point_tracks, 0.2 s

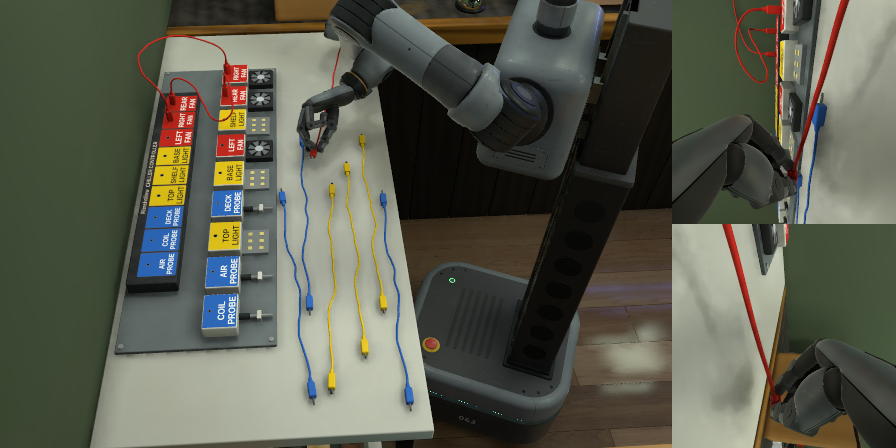R 16 -483 1783, 8 -18 98, -96 -30 2, 4, tips 16 35 124, 25 59 126, 6 53 123, -13 41 59. L -44 -170 1496, -14 99 -7, 98 15 10, 4, tips 16 -36 124, 25 -60 126, 6 -54 123, -13 -41 58. Base. Camera 1040, 0 -67 -74
0: (337.6, 30.1, 1.665)
1: (345.6, 35.8, 1.783)
2: (336.5, 33.0, 1.783)
3: (0.016, 0.035, 0.124)
4: (0.025, 0.059, 0.126)
5: (0.006, 0.053, 0.123)
6: (-0.013, 0.041, 0.059)
10: (322.5, 89.5, 1.505)
11: (319.9, 144.6, 1.497)
12: (308.9, 142.8, 1.494)
13: (0.016, -0.036, 0.124)
14: (0.025, -0.060, 0.126)
15: (0.006, -0.054, 0.123)
16: (-0.013, -0.041, 0.058)
base: (0.000, 0.000, 0.000)

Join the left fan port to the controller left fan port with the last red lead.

0: (337.3, 30.1, 1.666)
1: (344.6, 35.6, 1.784)
2: (337.1, 33.3, 1.784)
3: (0.018, 0.041, 0.122)
4: (0.024, 0.052, 0.124)
5: (0.006, 0.053, 0.124)
6: (-0.013, 0.041, 0.058)
10: (322.2, 89.5, 1.505)
11: (318.8, 144.5, 1.497)
12: (309.6, 143.0, 1.495)
13: (0.018, -0.043, 0.122)
14: (0.024, -0.052, 0.124)
16: (-0.013, -0.041, 0.059)
